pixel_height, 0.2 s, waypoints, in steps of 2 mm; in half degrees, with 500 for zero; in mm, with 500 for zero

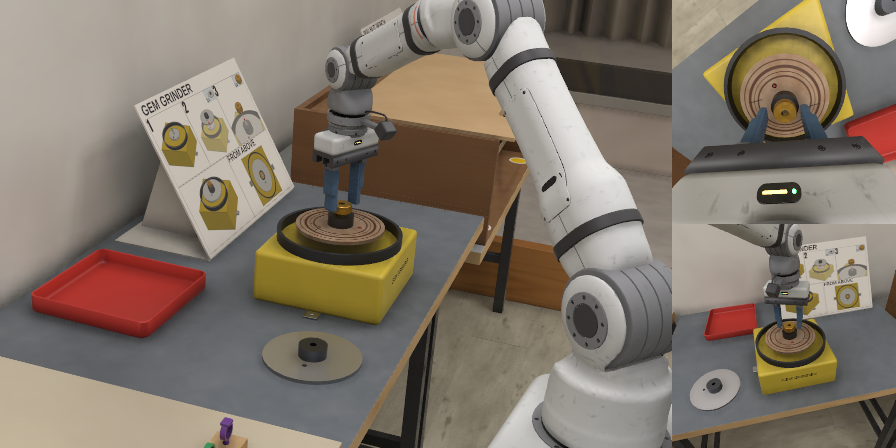R 53 616 1621, 0 100 0, -68 0 -73, 47. Camera 1597, 3 38 93, 100 -7 0

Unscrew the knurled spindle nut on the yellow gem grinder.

R341204486500500500500
